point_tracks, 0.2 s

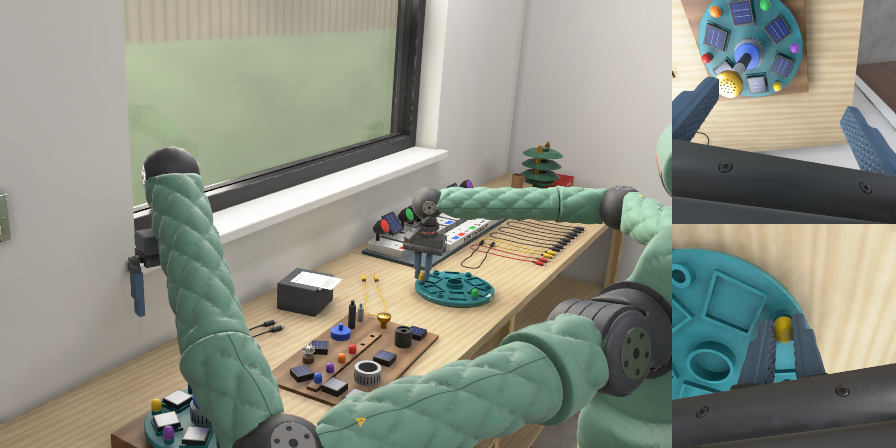R 240 141 2010, -4 95 32, -91 -17 37, 16. L -261 122 1173, -4 95 31, -81 16 -57, 110. Base. Camera 804, 4 -95 -31
0: (424.7, 233.1, 1.971)
1: (427.4, 274.9, 2.003)
2: (415.0, 272.5, 2.017)
10: (172.0, 228.4, 1.135)
11: (135.9, 307.3, 1.136)
12: (210.7, 289.9, 1.210)
base: (0.000, 0.000, 0.000)

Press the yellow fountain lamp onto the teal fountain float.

0: (424.5, 235.3, 1.973)
1: (424.5, 276.6, 2.008)
2: (417.6, 275.2, 2.015)
10: (172.3, 228.3, 1.135)
11: (136.1, 307.2, 1.136)
12: (210.8, 289.8, 1.210)
